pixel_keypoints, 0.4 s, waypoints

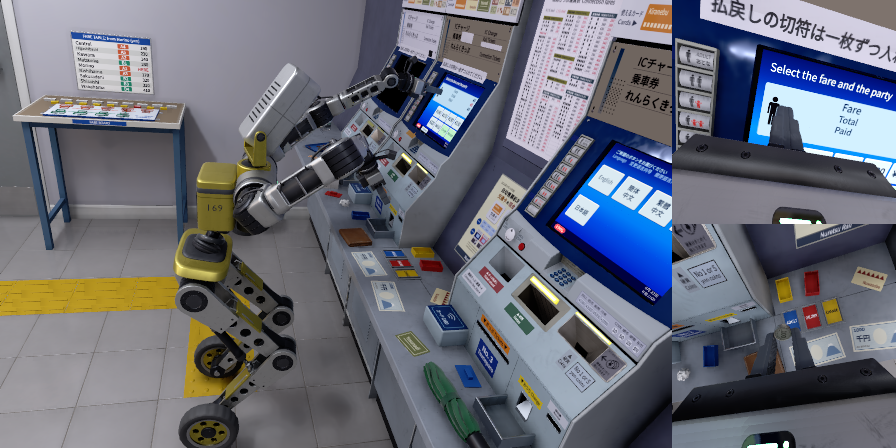R 158 -83 1487, 46 74 50, 17 47 -86, 22. L 393 -507 1750, 94 14 31, 22 46 -86, 0. Base. Camera 778, 11 -89 -44

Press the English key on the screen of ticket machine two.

R531409528552441522554448528 L569287501598299501596297501 B500500500
